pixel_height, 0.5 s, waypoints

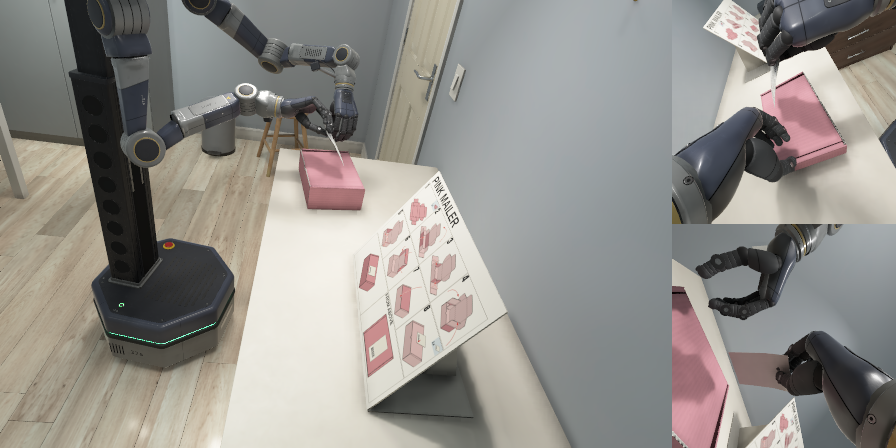R 40 456 1115, 73 49 -47, 68 -58 45, 0, tips 15 44 123, 21 58 125, 4 52 126, -12 50 122, -28 51 109. L 65 521 1262, -16 99 1, -28 -6 96, 26, tips 15 -27 124, 21 -68 125, 4 -69 125, -13 -70 121, -28 -72 110. Base. Camera 660, 8 56 82, 99 -15 0

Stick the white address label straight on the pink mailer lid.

R331144156503498478500t499508496i500496499m500495497r500500500l500500500 L331132140499500499504t500503500i500499500m500499500r500500500l500500500 B500500500
